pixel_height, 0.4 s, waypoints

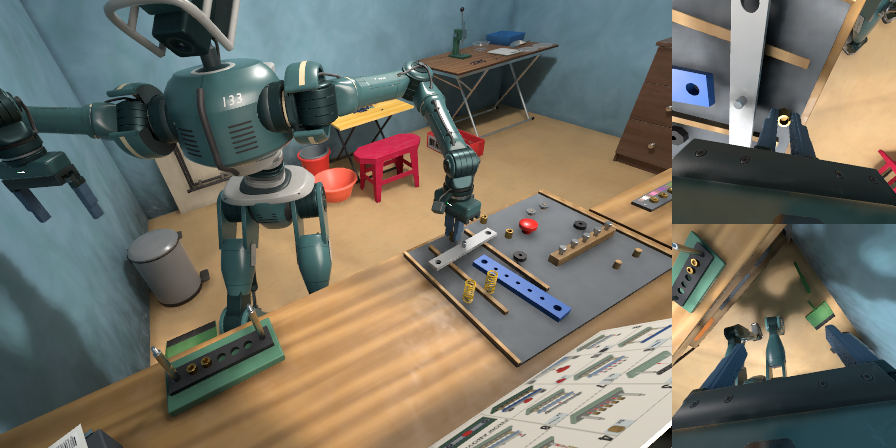R -577 313 538, 0 100 0, -100 0 7, 110. L 239 592 688, 0 100 0, -51 0 86, 17. Base. Camera 623, -8 60 80, 99 13 0

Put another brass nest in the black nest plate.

L451227058500500500492 B500500500
